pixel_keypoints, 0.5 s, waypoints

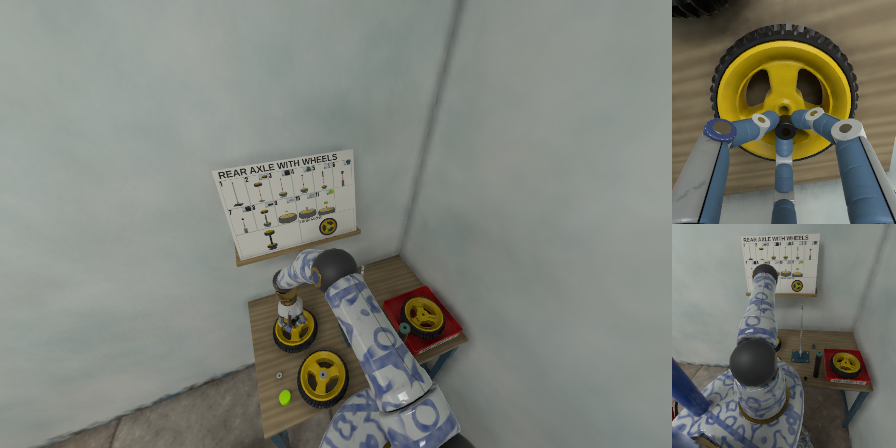R -162 378 920, 1 78 62, -92 -24 32, 15, tips 0 -14 146, 14 8 146, -14 8 146. Base. Camera 1572, 0 -78 -63

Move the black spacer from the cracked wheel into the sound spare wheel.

R453620504460647507455644502t500506497i493496496m507496496 B500500500
